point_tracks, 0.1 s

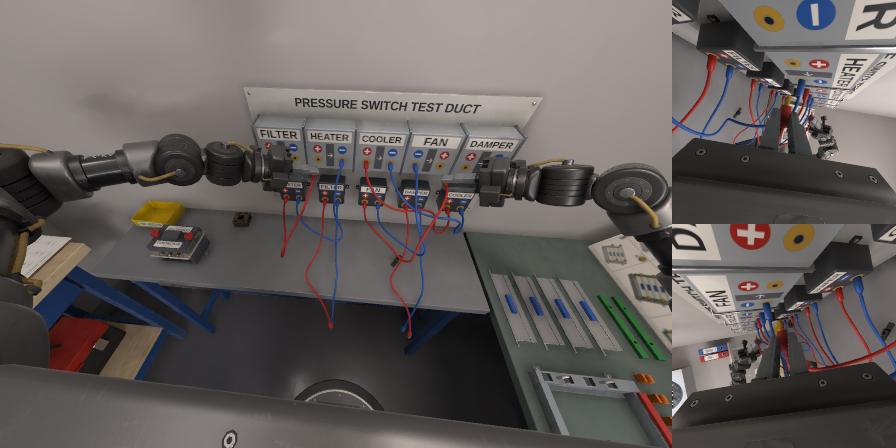R 281 -105 566, -77 -14 63, 42 62 66, 12. L -62 -132 589, 85 -1 52, 43 -55 -72, 12. Base. Head 6 49. Camera 1531, 0 -66 -75
0: (505.5, 182.6, 0.491)
1: (445.8, 176.5, 0.555)
2: (447.0, 186.0, 0.576)
10: (265.1, 167.8, 0.527)
11: (313.7, 168.6, 0.578)
12: (309.4, 177.2, 0.600)
base: (0.000, 0.000, 0.000)
head: (0.099, 0.850)

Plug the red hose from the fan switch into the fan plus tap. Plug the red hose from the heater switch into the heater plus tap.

0: (503.2, 178.2, 0.502)
1: (445.2, 174.6, 0.571)
2: (446.0, 180.5, 0.584)
10: (267.2, 164.0, 0.538)
11: (313.8, 166.6, 0.593)
12: (311.2, 172.1, 0.608)
